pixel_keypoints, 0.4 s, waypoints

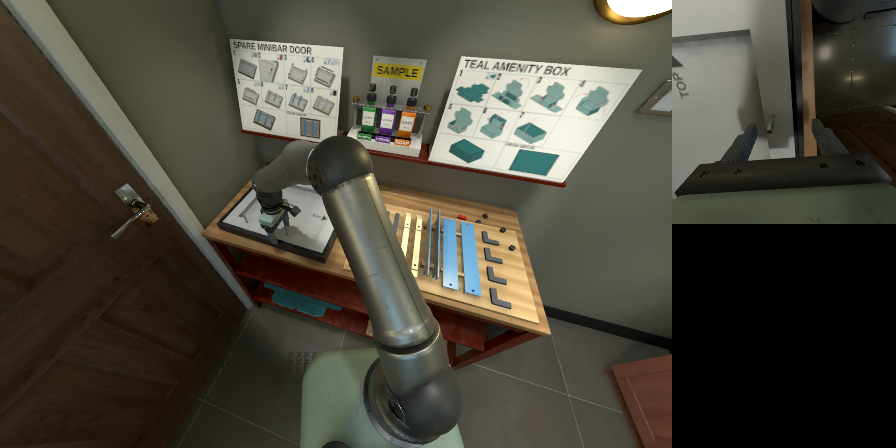R -201 29 811, 0 66 75, -35 71 -62, 78. Base. Camera 697, 0 -66 -75

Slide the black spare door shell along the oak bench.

R439486532451504528439534531 B500500500
